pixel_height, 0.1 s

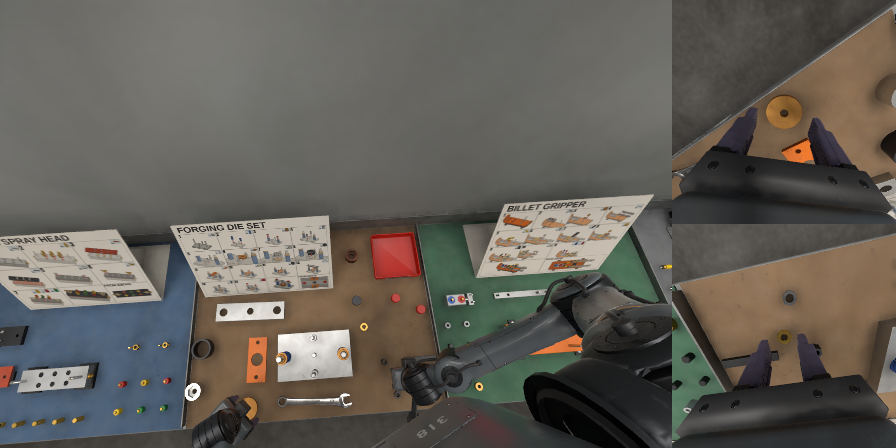R 194 954 -92, 0 100 0, -100 0 -7, 38. L -256 949 -187, 0 100 0, -76 1 65, 72. Base. Head -29 69. Camera 995, 0 93 36, 100 0 0

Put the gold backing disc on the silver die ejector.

R402373042 L243411042500500500500 B500500500
